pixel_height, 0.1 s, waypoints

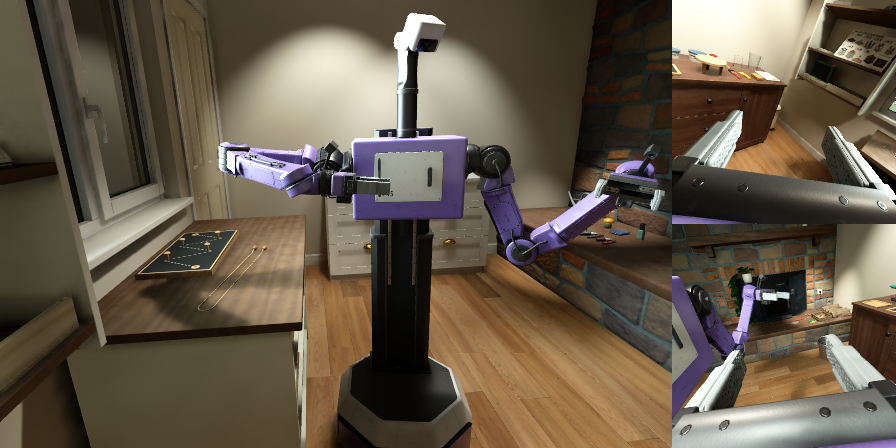R 111 147 850, 99 7 -13, -13 -7 -99, 94. L 645 182 791, -66 7 -75, -75 -15 65, 94. Base. Camera 473, -1 27 96, 100 4 0

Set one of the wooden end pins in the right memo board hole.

R383185326500500500500 L625196291 B504500454
